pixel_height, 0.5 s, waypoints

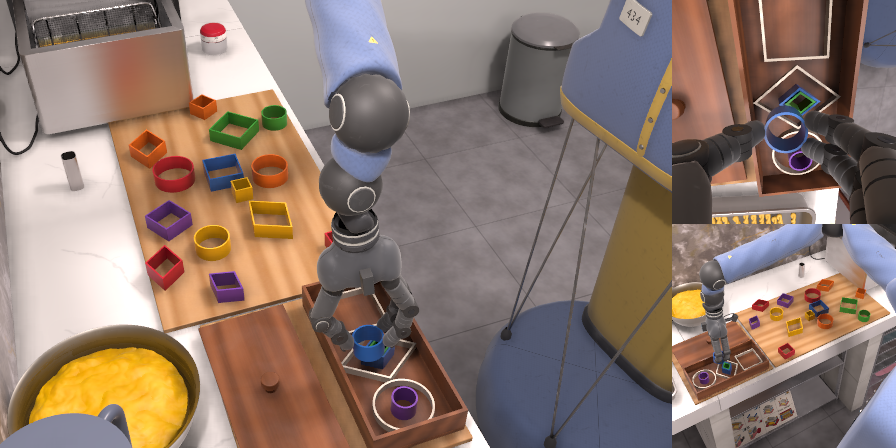R 47 853 723, 10 99 -4, 97 -9 24, 37, tips 0 -30 177, 15 30 178, -15 30 178. Base. Camera 958, 0 67 75, 100 0 0

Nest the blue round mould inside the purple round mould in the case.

R402374094498500498485t500504499i500497499m500497499
